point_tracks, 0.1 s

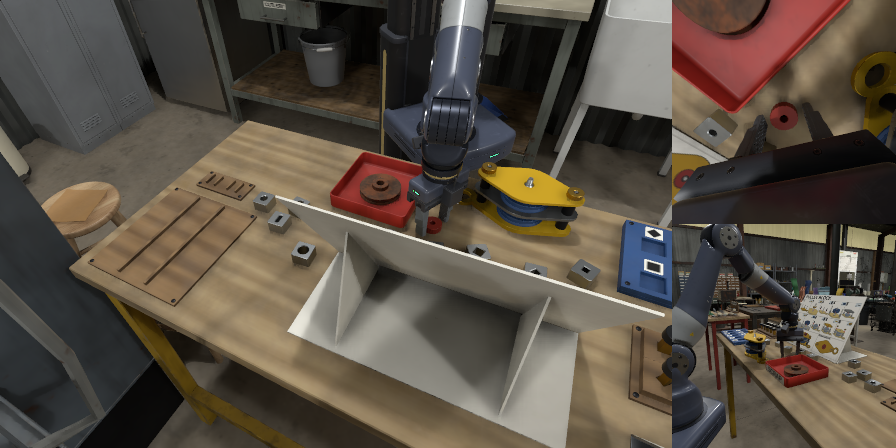R 191 -4 828, 5 71 70, 81 -44 39, 53. Camera 607, -6 -71 -70
0: (438.7, 172.9, 0.744)
1: (417.7, 229.4, 0.814)
2: (444.3, 213.2, 0.842)

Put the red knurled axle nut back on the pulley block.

0: (439.0, 173.0, 0.745)
1: (425.5, 225.0, 0.822)
2: (437.5, 217.6, 0.835)
